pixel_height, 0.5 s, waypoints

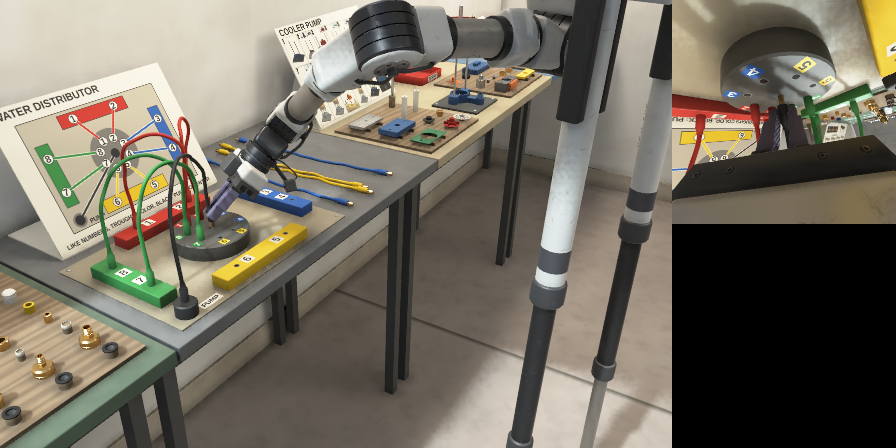R -245 572 1129, -66 71 -25, 35 0 -94, 12. Base. Camera 641, -1 47 88, 100 2 0

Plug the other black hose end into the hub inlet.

R212214062500500500488 B500500500
